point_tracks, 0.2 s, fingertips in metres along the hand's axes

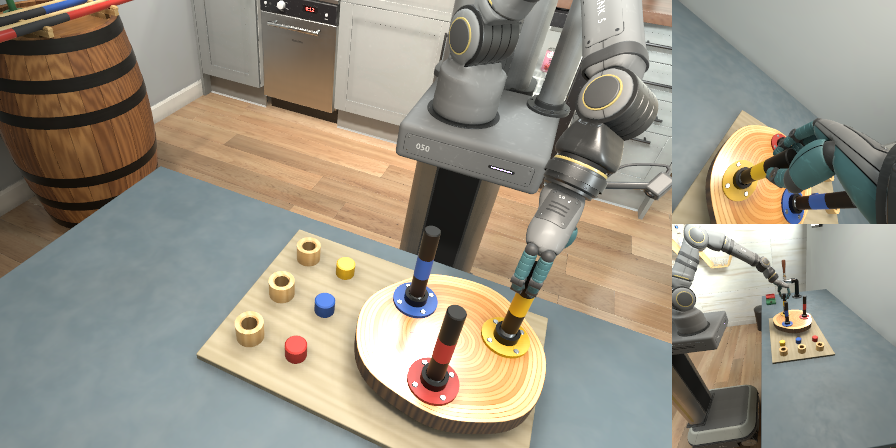R 236 68 567, -4 76 65, -67 46 -58, 14, tips 14 26 104, 20 53 105, 5 53 105. Base. Camera 577, 6 -76 -64
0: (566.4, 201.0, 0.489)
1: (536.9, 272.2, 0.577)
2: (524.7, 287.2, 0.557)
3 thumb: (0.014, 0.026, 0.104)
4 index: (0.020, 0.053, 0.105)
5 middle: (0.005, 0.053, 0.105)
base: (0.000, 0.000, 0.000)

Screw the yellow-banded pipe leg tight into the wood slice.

0: (568.8, 200.5, 0.489)
1: (539.0, 278.6, 0.568)
2: (523.8, 280.5, 0.565)
3 thumb: (0.014, 0.039, 0.100)
4 index: (0.019, 0.047, 0.103)
5 middle: (0.005, 0.043, 0.102)
